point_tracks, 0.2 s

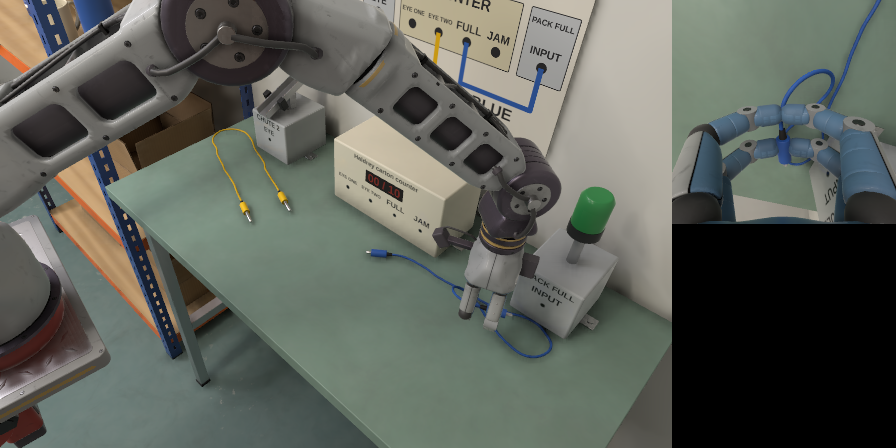R 220 131 797, 1 74 68, 42 -62 67, 0, tips 18 -8 130, 18 5 130, -18 11 129, -18 -12 129. Camera 693, -1 -74 -68
0: (495.9, 254.5, 0.716)
1: (478.4, 314.4, 0.790)
2: (481.5, 304.9, 0.803)
3: (0.018, -0.008, 0.130)
4: (0.018, 0.005, 0.130)
5: (-0.018, 0.011, 0.129)
6: (-0.018, -0.012, 0.129)

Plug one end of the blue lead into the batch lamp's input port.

0: (508.5, 260.2, 0.708)
1: (492.4, 320.4, 0.782)
2: (491.2, 309.7, 0.796)
3: (0.018, 0.006, 0.120)
4: (0.018, -0.016, 0.113)
5: (-0.018, -0.009, 0.116)
6: (-0.018, 0.008, 0.116)
